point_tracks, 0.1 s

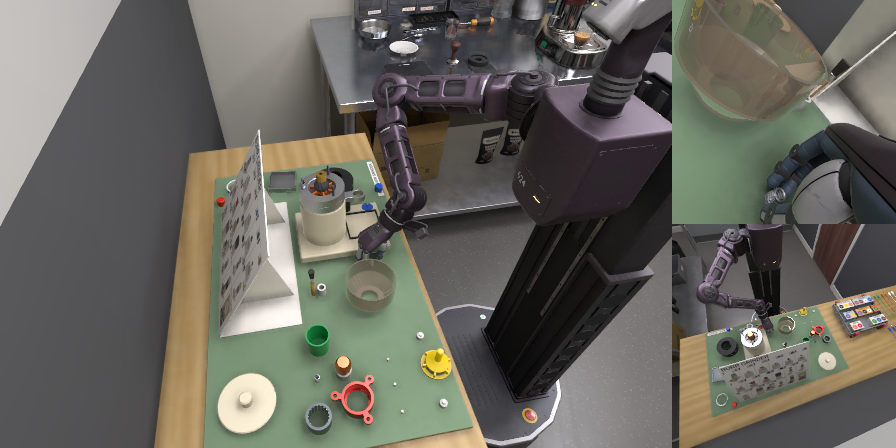R 94 97 1057, 2 68 73, -91 31 -27, 12, tips 13 27 105, 20 51 106, 5 52 106, -8 34 55, -18 33 50. Base. Camera 1665, -2 -69 -73
0: (373.6, 229.3, 0.969)
1: (376.7, 258.3, 1.062)
2: (365.7, 262.6, 1.053)
3: (0.013, 0.027, 0.105)
4: (0.020, 0.051, 0.106)
5: (0.005, 0.052, 0.106)
6: (-0.008, 0.034, 0.055)
7: (-0.018, 0.033, 0.050)
base: (0.000, 0.000, 0.000)

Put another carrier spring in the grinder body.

0: (373.6, 229.3, 0.969)
1: (374.9, 259.0, 1.060)
2: (367.4, 261.8, 1.054)
3: (0.013, 0.033, 0.104)
4: (0.020, 0.044, 0.105)
5: (0.005, 0.046, 0.105)
